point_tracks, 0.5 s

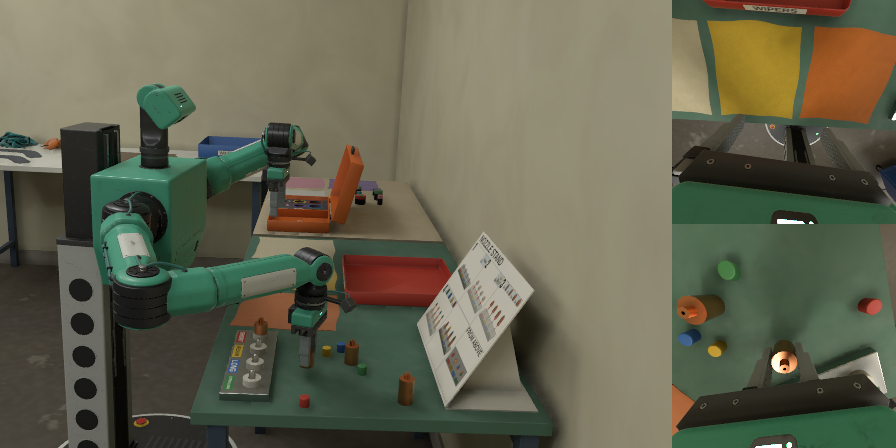R -62 291 1492, -6 96 26, -28 23 -93, 31. L -169 -48 1974, -5 96 26, -10 26 -96, 110. Base. Camera 713, 5 -96 -26
0: (309.4, 304.6, 1.461)
1: (310.5, 351.0, 1.516)
2: (303.0, 360.7, 1.469)
10: (277.9, 165.4, 1.943)
11: (272.5, 211.7, 1.912)
12: (280.6, 201.2, 2.037)
base: (0.000, 0.000, 0.000)

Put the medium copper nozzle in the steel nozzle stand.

0: (292.0, 287.7, 1.503)
1: (291.3, 336.0, 1.544)
2: (288.3, 339.5, 1.525)
10: (277.9, 165.4, 1.943)
11: (272.6, 211.7, 1.912)
12: (280.6, 201.3, 2.037)
